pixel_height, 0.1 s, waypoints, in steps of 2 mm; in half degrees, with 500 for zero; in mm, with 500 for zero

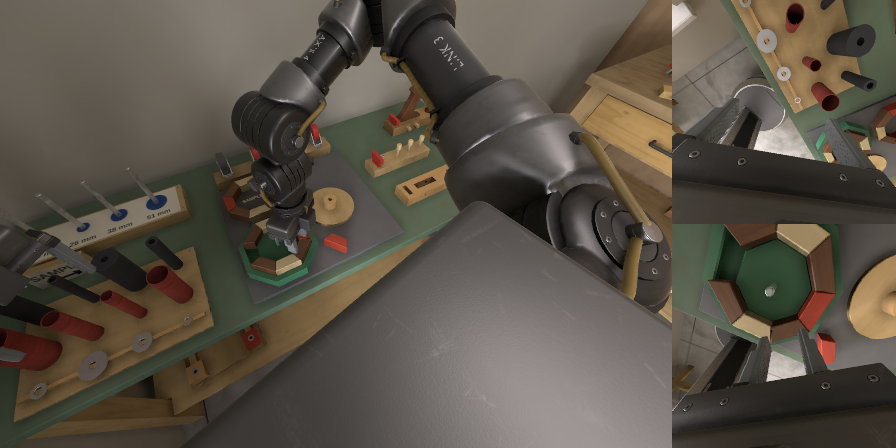R -87 503 313, 0 100 0, 35 0 94, 36. L -386 354 115, 0 100 0, 23 0 97, 110. Camera 1464, 0 82 58, 100 0 0

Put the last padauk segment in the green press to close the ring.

R331233467500504500500 L048305555500501499500
